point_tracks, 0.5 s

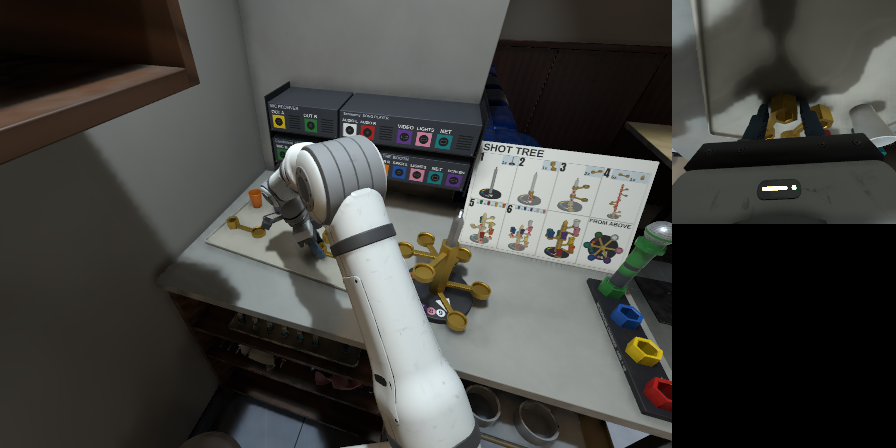R -45 69 860, 40 68 61, -11 -63 77, 44. Base. Head -6 39. Camera 621, 0 -77 -63
0: (299.0, 218.0, 0.786)
1: (319.9, 255.1, 0.835)
2: (318.3, 239.6, 0.884)
base: (0.000, 0.000, 0.000)
head: (-0.108, 0.685)

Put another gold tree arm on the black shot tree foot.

0: (298.9, 218.1, 0.787)
1: (319.2, 249.7, 0.852)
2: (318.7, 244.7, 0.868)
